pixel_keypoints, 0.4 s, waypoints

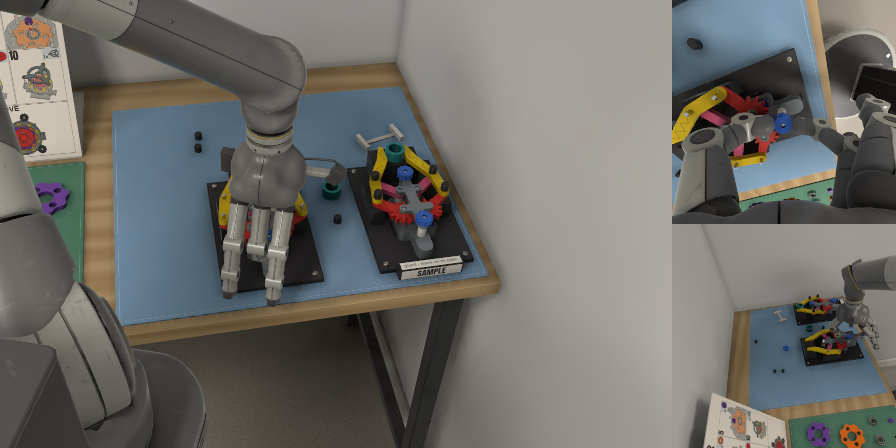R -97 24 1092, -6 74 67, -17 66 -73, 19, tips 0 -23 157, 30 101 173, 0 19 159, -30 101 173. Base. Camera 1658, 5 -70 -71

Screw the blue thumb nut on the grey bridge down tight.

R435428499439517494425528508t500507497i500494503m500490495r500494503 B500500500
